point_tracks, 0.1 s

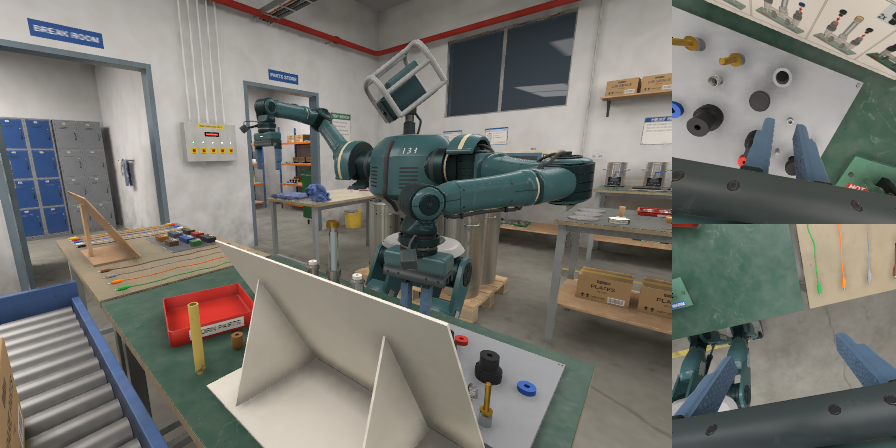R -250 -214 1199, 2 98 20, -72 -13 68, 110. L 145 166 589, 1 98 21, -80 -12 59, 22. Base. Camera 395, -2 -98 -20
0: (265.9, 131.9, 1.175)
1: (278.2, 165.5, 1.155)
2: (258.1, 165.2, 1.244)
10: (417.3, 250.9, 0.563)
11: (403.6, 310.7, 0.601)
12: (425.3, 317.3, 0.576)
base: (0.000, 0.000, 0.000)

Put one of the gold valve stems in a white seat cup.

0: (265.9, 131.9, 1.174)
1: (278.2, 165.5, 1.154)
2: (258.1, 165.2, 1.243)
10: (436.7, 264.9, 0.517)
11: (420.4, 328.8, 0.555)
12: (445.1, 336.6, 0.531)
